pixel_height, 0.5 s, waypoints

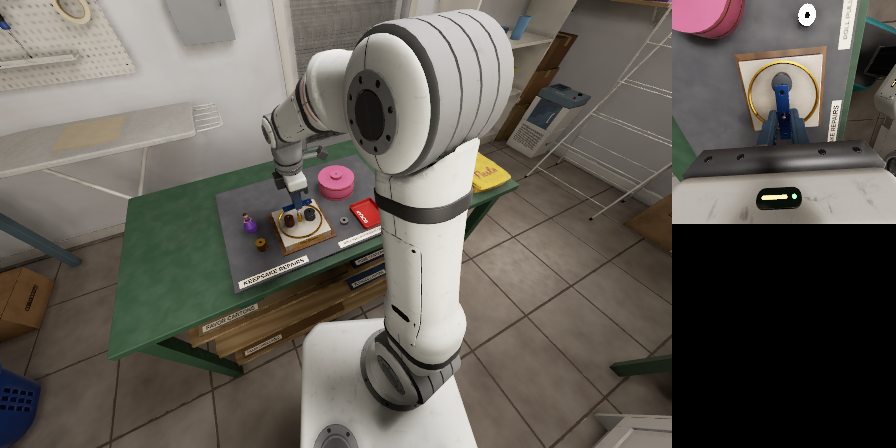R -114 475 461, 1 100 0, 44 -1 -90, 18. Camera 603, 0 78 62, 100 0 0

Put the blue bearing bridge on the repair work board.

R291191138500501500494
